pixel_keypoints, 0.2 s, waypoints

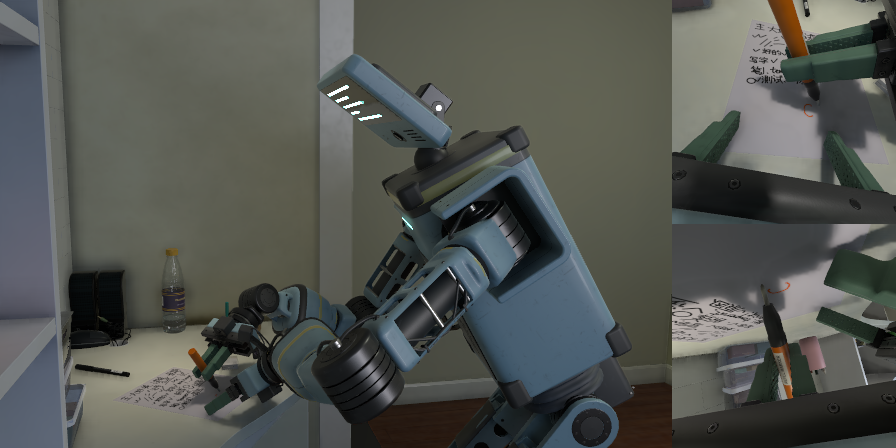R -265 295 1200, -45 59 -67, 85 6 -52, 14. L -210 341 1180, -71 55 44, 46 -11 88, 96. Base. Camera 506, 0 -99 -13

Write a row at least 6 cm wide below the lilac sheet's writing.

R401657499363719496371723502 L433720500410747500375780500 B500500500
